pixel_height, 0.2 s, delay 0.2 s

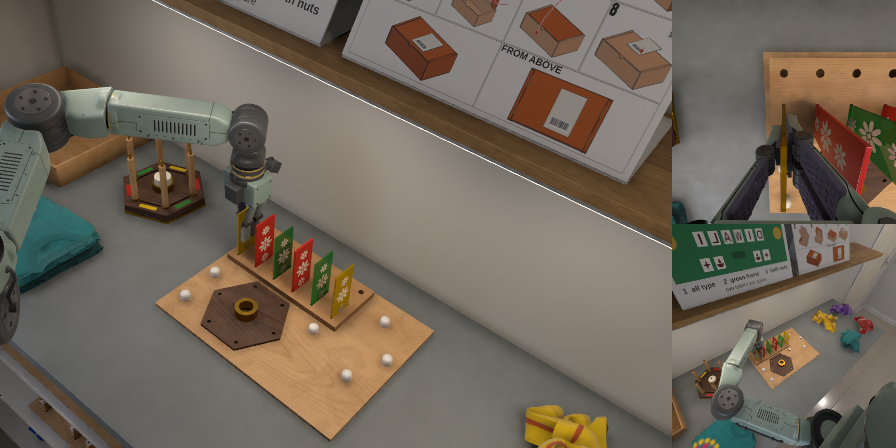R -94 948 1053, 0 100 0, 78 0 -63, 3. Base. Camera 1025, 6 66 75, 100 -9 0

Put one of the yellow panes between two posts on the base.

R246206135500511500497 B500500500
